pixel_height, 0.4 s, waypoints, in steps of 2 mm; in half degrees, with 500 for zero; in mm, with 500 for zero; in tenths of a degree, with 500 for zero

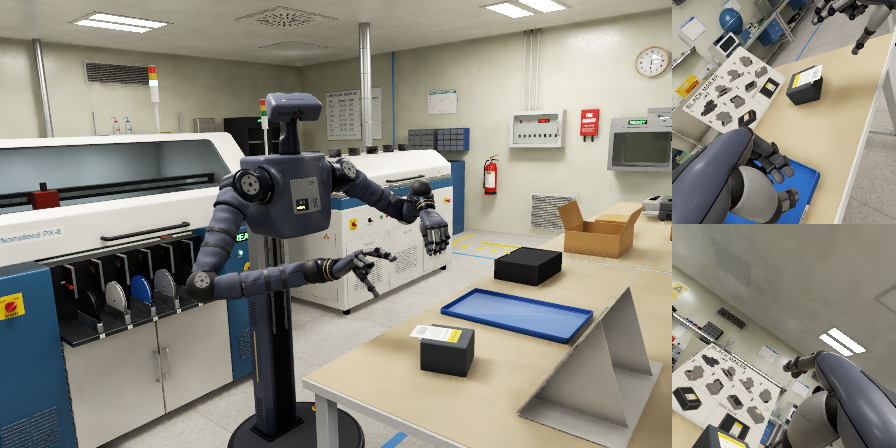R 112 389 1266, 75 42 -50, 35 -91 -24, 96, tips 15 -12 123, 24 106 124, 6 107 125, -10 40 67, -21 39 60. L 291 392 1539, 2 99 -10, -20 10 98, 12, tips 15 -33 124, 21 -60 126, 4 -60 125, -12 -61 121, -28 -63 109. Base. Camera 1428, -1 19 98, 100 3 0

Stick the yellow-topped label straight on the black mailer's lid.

R381275520500500500500t500500500i500500501m500500500r500500500l500500500 L429250518500500500501t500500500i500501499m500500500r500500500l500500500 B500500528
